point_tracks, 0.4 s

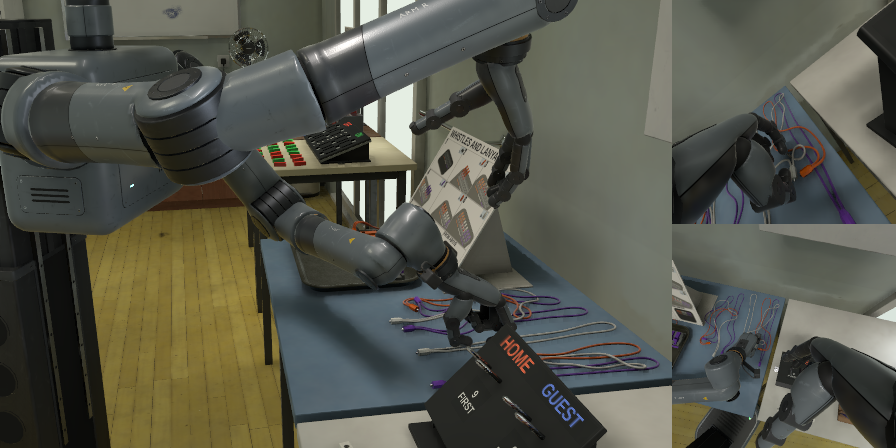R 148 -82 837, -56 61 56, 80 57 18, 96, tips 17 -13 122, 29 106 123, 6 107 125, -18 107 121. L 224 190 1097, 5 95 30, -98 11 -18, 9, tips 17 -28 108, 25 -64 110, 6 -44 75, -13 -40 67. Base. Camera 558, -1 -95 -30
0: (530.5, 81.8, 0.771)
1: (420.8, 125.5, 0.827)
2: (495.3, 182.7, 0.848)
3: (0.017, -0.013, 0.122)
4: (0.029, 0.106, 0.123)
5: (0.006, 0.107, 0.125)
6: (-0.018, 0.107, 0.121)
10: (478.3, 273.0, 1.061)
11: (468.8, 345.7, 1.095)
12: (486.3, 343.1, 1.100)
13: (0.017, -0.028, 0.108)
14: (0.025, -0.064, 0.110)
15: (0.006, -0.044, 0.075)
16: (-0.013, -0.040, 0.067)
base: (0.000, 0.000, 0.000)

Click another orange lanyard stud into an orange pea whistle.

0: (529.8, 81.3, 0.771)
1: (420.2, 125.0, 0.828)
2: (494.6, 182.2, 0.848)
4: (0.029, 0.106, 0.124)
10: (478.4, 278.0, 1.062)
11: (469.1, 350.8, 1.093)
12: (486.5, 348.2, 1.099)
14: (0.026, -0.064, 0.110)
16: (-0.013, -0.040, 0.066)
